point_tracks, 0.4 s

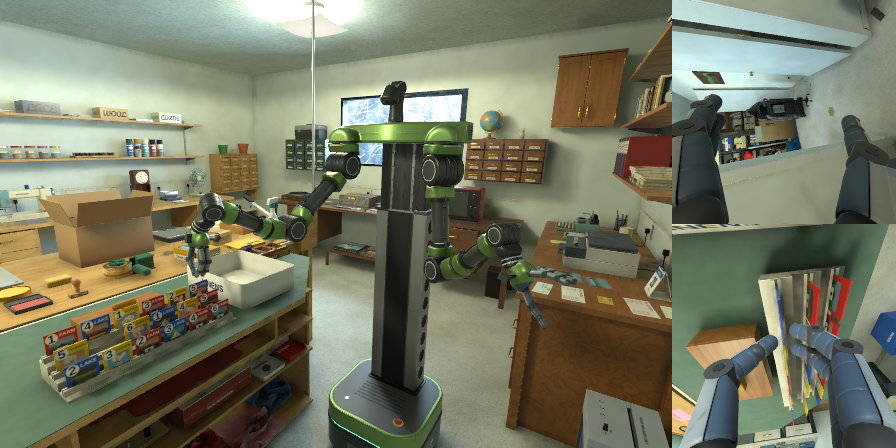R -478 165 1207, -4 100 3, 83 5 -56, 12, tips 0 -15 145, 12 14 147, -12 14 147. L 569 205 910, 32 50 -80, -12 86 49, 126, tips 0 75 145, 12 -74 147, -12 -74 147. Base. Camera 587, 1 -98 -22
0: (197.1, 236.1, 1.204)
1: (193.4, 270.3, 1.216)
2: (199.1, 271.4, 1.198)
3: (0.000, -0.015, 0.145)
4: (0.012, 0.014, 0.147)
5: (-0.012, 0.014, 0.147)
10: (519.5, 273.4, 1.007)
11: (542.5, 322.2, 0.946)
12: (566.3, 279.7, 0.874)
13: (0.000, 0.075, 0.145)
14: (0.012, -0.074, 0.147)
15: (-0.012, -0.074, 0.147)
base: (0.000, 0.000, 0.000)

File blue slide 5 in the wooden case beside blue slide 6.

0: (197.2, 239.5, 1.208)
1: (193.5, 273.5, 1.221)
2: (199.1, 274.7, 1.203)
3: (0.000, -0.016, 0.145)
4: (0.012, 0.014, 0.146)
10: (519.4, 273.4, 1.007)
11: (542.6, 322.2, 0.946)
12: (566.3, 279.7, 0.875)
